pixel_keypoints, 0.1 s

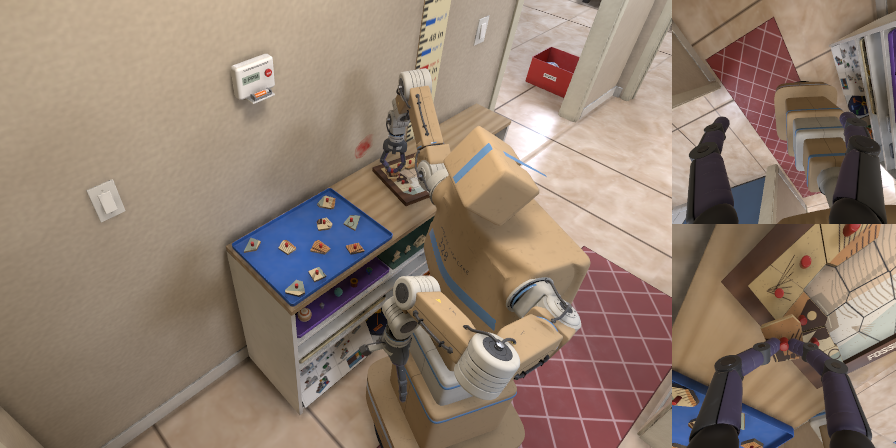R 225 -219 1949, -1 71 70, 98 14 -13, 6, tips 0 -12 146, 0 11 146. L 136 361 1209, -2 71 70, -31 -67 67, 126, tips 0 75 146, 0 -74 147. Base. Camera 1286, 1 -71 -70

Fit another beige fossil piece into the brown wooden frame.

R564377505559414504562414506t500511495i500484493 L558677500 B500500500
